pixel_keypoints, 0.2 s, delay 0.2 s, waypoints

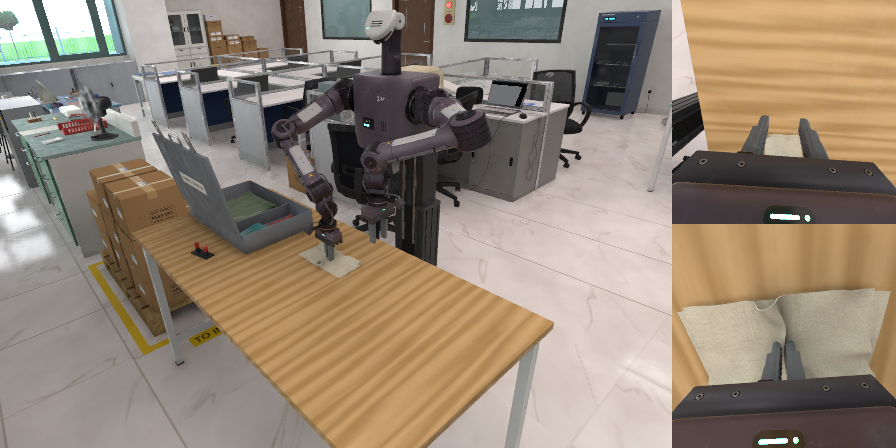R -24 128 1682, 5 90 44, -65 -30 70, 6. L 140 43 1432, 6 89 45, -76 33 -56, 40. Base. Camera 1674, -5 -89 -44

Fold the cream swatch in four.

R491506501496550498490545503 L541468500 B500500500
